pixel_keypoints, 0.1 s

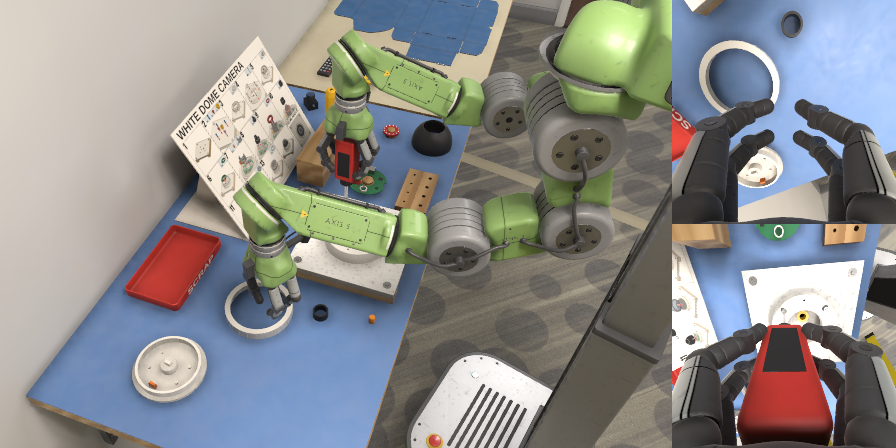R 24 -122 1267, -2 69 72, 92 29 -25, 32, tips 19 -23 145, 18 25 145, -18 26 146, -18 -25 146. L -115 139 1123, -2 69 73, 63 57 -53, 19, tips 18 18 146, 18 -18 146, -18 -18 146, -18 18 146. Base. Camera 1042, 2 -69 -72

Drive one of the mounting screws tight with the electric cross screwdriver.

R513346507503413505519420508t499529487i501458479m500457478r501542478 L432548500443623499430600502t500500500i500499500m500500500r500501500 B500500500
